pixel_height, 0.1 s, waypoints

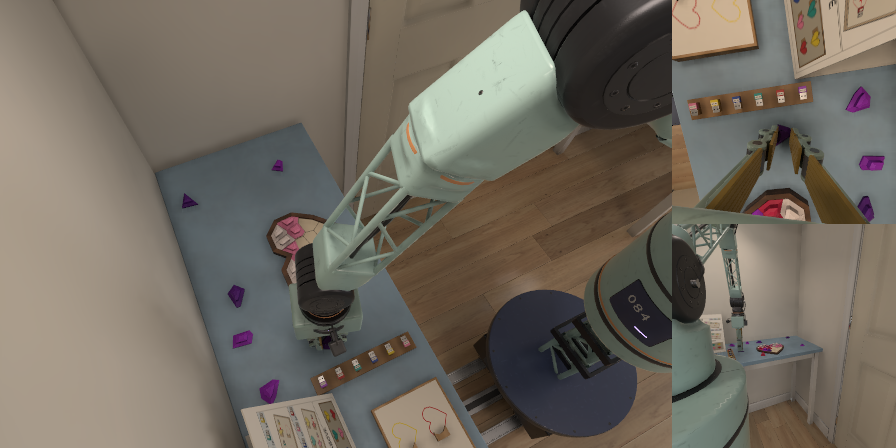R -13 954 262, 0 100 0, -99 0 -15, 24. Base. Camera 986, 1 87 50, 100 -1 0

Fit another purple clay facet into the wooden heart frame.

R326338033500500500490 B500500500
